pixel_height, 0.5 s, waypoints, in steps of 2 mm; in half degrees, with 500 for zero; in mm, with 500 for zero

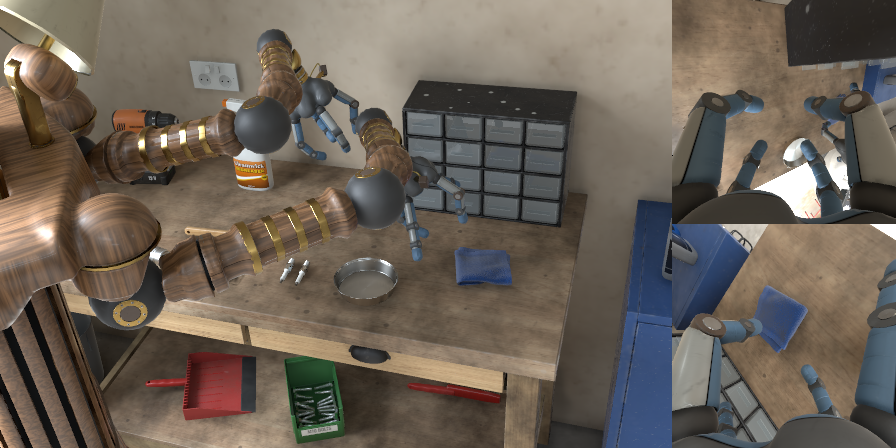R 149 1123 1561, 50 84 -21, -77 54 33, 89, tips 0 -55 179, 146 0 157, 0 53 179, -146 0 157. L -82 1011 1787, 45 89 -6, 83 -40 38, 84, tips 0 52 179, 52 0 179, 0 -52 179, -52 0 179. Camera 2151, -5 58 82, 100 9 0

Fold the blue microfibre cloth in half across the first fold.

R435219540505500513565t500466500i500500500m500536500r500500500 L337140570500500500501t500500500i500500500m500500500
